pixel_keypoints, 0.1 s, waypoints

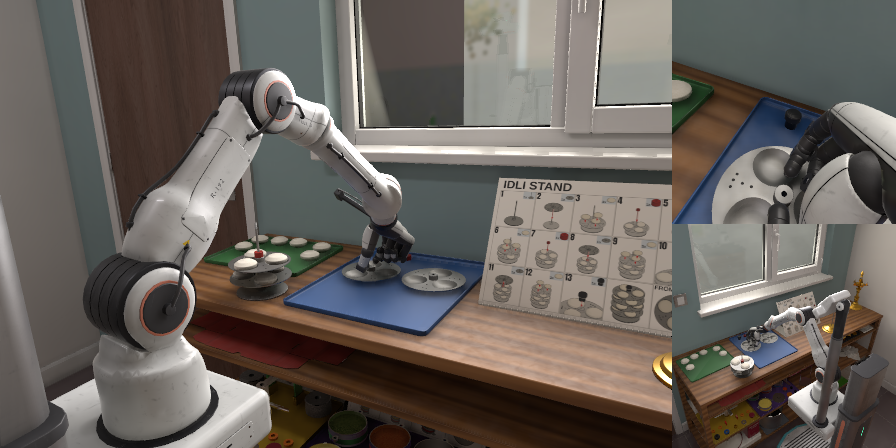R 92 116 1378, -27 86 44, 56 -24 79, 19, tips 24 38 155, 24 95 156, 9 62 105, -14 57 94, -31 56 84. Base. Camera 1312, -6 -97 -25

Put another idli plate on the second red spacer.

R547511501530570504536565499t500501500i500500500m499500499r500500498l501500498
